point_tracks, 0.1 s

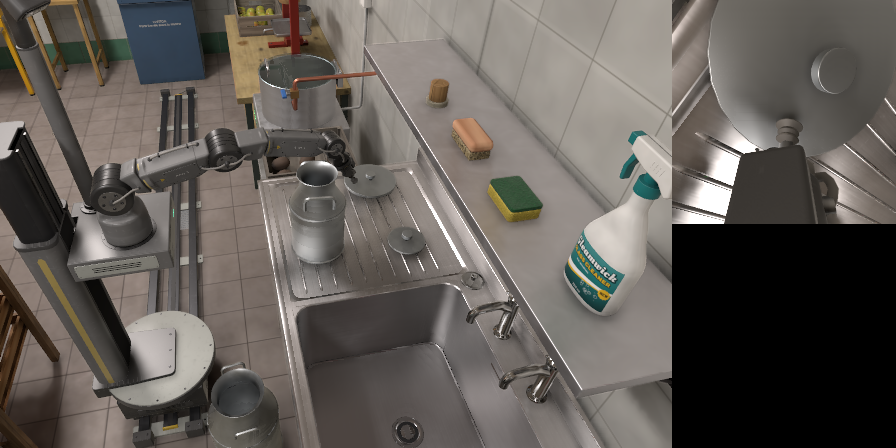R 65 -145 1716, 40 56 73, 87 1 -49, 40. Camera 1992, 2 -73 -68
0: (340.1, 159.4, 1.629)
1: (346.0, 182.0, 1.730)
2: (361.2, 181.5, 1.701)

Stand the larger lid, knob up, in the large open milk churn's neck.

0: (332.2, 160.8, 1.626)
1: (338.4, 183.4, 1.728)
2: (353.6, 182.9, 1.699)
